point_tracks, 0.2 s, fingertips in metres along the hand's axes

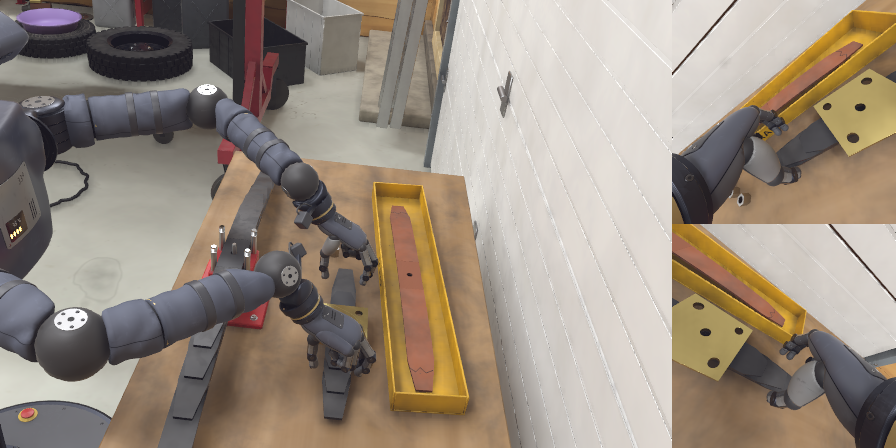R 2 240 1174, -7 82 56, 99 10 -3, 62, tips 15 8 125, 24 85 126, 7 85 125, -10 40 66, -21 40 59. L 18 104 1394, -8 86 50, -99 -10 2, 62, tips 15 -8 125, 24 -85 126, 7 -86 126, -10 -40 66, -21 -39 60. Base. Camera 892, 8 -84 -53
0: (341.2, 310.3, 1.107)
1: (312.3, 360.3, 1.175)
2: (359.6, 365.4, 1.173)
3 thumb: (0.015, 0.008, 0.125)
4 index: (0.024, 0.085, 0.126)
5 middle: (0.007, 0.085, 0.125)
6 ring: (-0.010, 0.040, 0.066)
7 little: (-0.021, 0.040, 0.059)
10: (349.2, 223.6, 1.334)
11: (323.8, 272.0, 1.395)
12: (363.8, 276.2, 1.394)
13 thumb: (0.015, -0.008, 0.125)
14 index: (0.024, -0.085, 0.126)
15 middle: (0.007, -0.086, 0.126)
16 ring: (-0.010, -0.040, 0.066)
17 little: (-0.021, -0.039, 0.060)
base: (0.000, 0.000, 0.000)

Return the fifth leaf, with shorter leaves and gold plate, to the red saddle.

0: (340.9, 311.0, 1.109)
1: (312.5, 361.0, 1.177)
2: (359.6, 365.9, 1.175)
4 index: (0.023, 0.085, 0.126)
6 ring: (-0.010, 0.040, 0.065)
10: (348.9, 224.3, 1.334)
11: (323.9, 272.8, 1.395)
12: (364.0, 276.8, 1.394)
17 little: (-0.022, -0.039, 0.059)
